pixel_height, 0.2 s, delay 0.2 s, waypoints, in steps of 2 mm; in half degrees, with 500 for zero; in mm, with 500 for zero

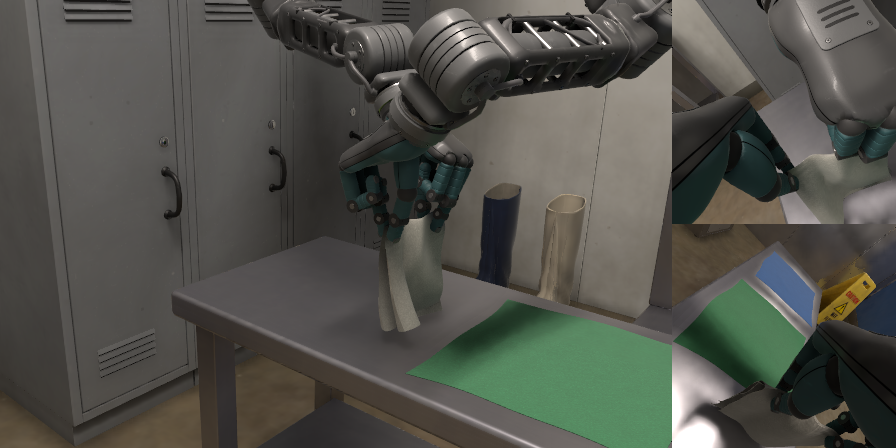R 123 244 791, -11 98 -15, 75 -1 -66, 0, tips 14 38 125, 16 53 126, 7 45 63, -10 43 56. L 60 237 735, 7 100 5, 75 -2 -66, 0, tips 15 -34 125, 17 -48 125, 6 -45 63, -10 -43 56. Camera 831, 1 30 95, 100 -2 0

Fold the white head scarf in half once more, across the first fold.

R395231278491500490500t502516495i502487495m500500500r500500500 L347250277491500490500t502480493i503517492m500500500r500501501
